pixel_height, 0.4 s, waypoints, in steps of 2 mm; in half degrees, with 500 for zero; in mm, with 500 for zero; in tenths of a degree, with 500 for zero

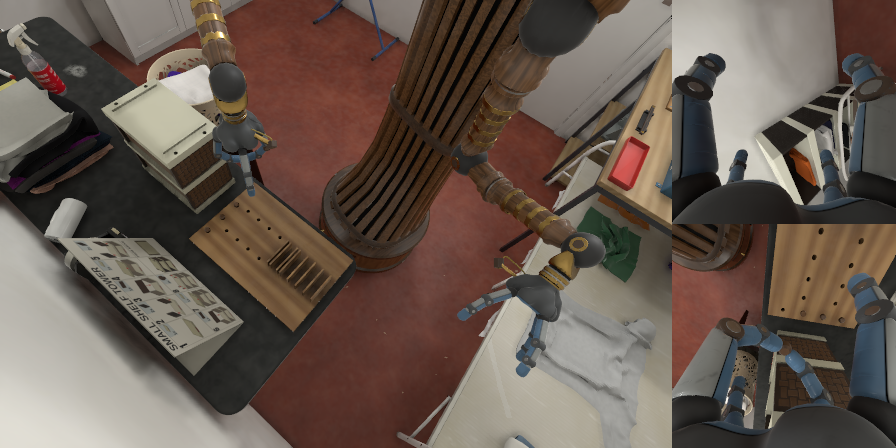R -191 834 607, -1 100 -1, -96 -1 -28, 14, tips 0 -17 162, 116 0 177, 0 16 162, -116 0 177. L 475 803 105, -56 57 -60, -4 71 71, 195, tips 0 110 179, 110 0 179, 0 -110 179, -110 0 179. Base. Camera 1803, 9 90 44, 99 -10 0

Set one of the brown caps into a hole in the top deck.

R229133535504487502486t500503498i500500500m500496498r500500500 L493335500500500500500m500500500
